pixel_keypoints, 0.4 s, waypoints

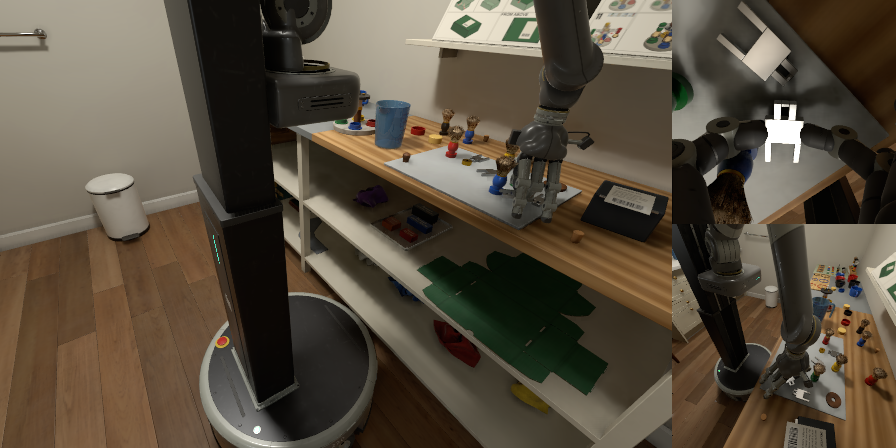R 457 -76 766, -3 84 55, -24 53 -81, 28, tips 0 -27 158, 30 108 169, 0 25 160, -30 109 168. Base. Camera 1226, 3 -84 -55

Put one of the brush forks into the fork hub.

R702312458681388452686395466t500505498i500490505m500492497r500491506 B500500500
